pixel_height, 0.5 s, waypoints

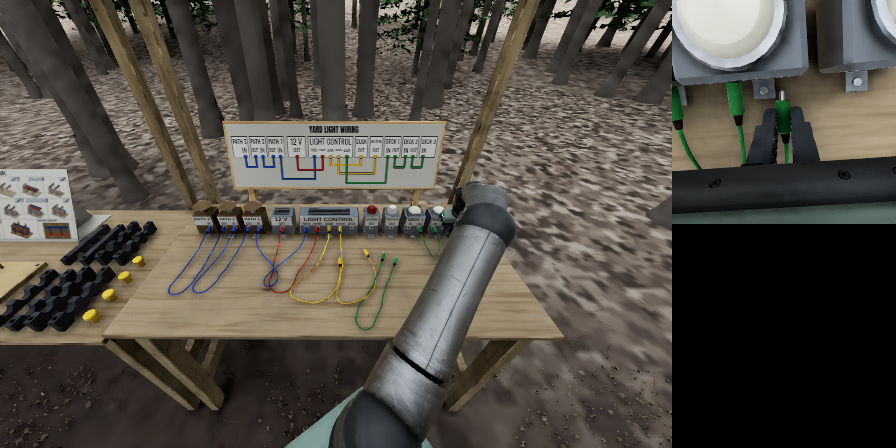R 438 616 713, 0 96 27, 100 0 0, 11. Head -33 39. Camera 665, 0 63 78, 100 0 0

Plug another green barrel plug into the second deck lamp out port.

R444228050502500499489 E499500
